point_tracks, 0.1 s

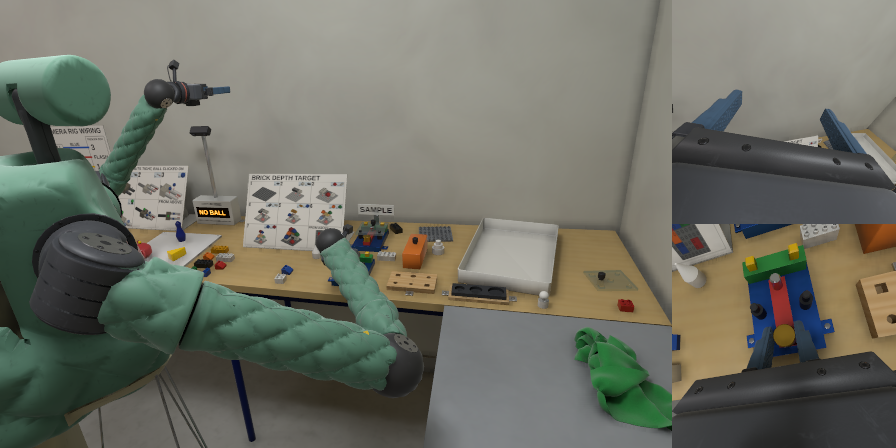R 39 145 1474, 25 43 87, 95 4 -30, 29. L -410 -457 1524, 62 -29 73, 78 20 -59, 110. Base. Camera 767, -9 -92 -39
0: (337.9, 253.6, 1.370)
1: (339.8, 266.5, 1.481)
2: (354.2, 267.6, 1.467)
10: (183.5, 91.1, 1.436)
11: (226.4, 88.8, 1.485)
12: (202.6, 88.1, 1.562)
base: (0.000, 0.000, 0.000)

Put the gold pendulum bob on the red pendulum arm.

0: (338.3, 254.9, 1.371)
1: (341.6, 267.8, 1.481)
2: (353.2, 268.6, 1.469)
10: (183.4, 91.1, 1.437)
11: (226.4, 88.9, 1.485)
12: (202.5, 88.1, 1.562)
